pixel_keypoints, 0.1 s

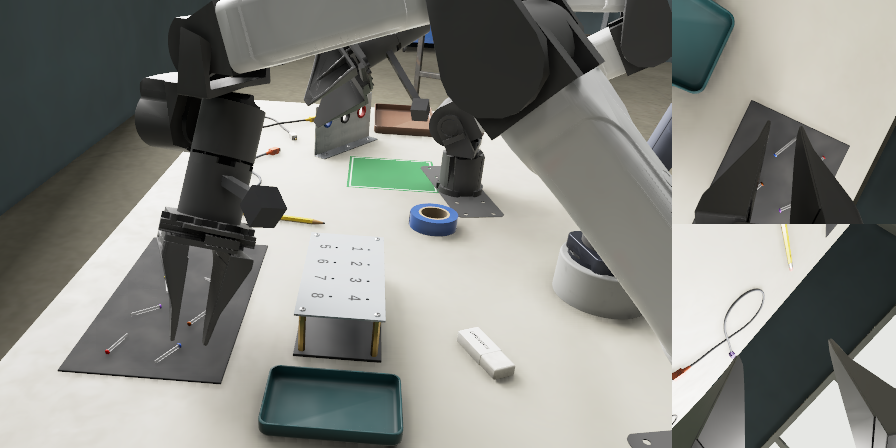R -25 -159 854, -85 52 1, -14 -21 -97, 75. L -120 86 509, -23 97 3, -92 -21 -33, 24. Camera 350, 5 -90 -43

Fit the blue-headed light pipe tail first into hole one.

L383429521323624525368643497
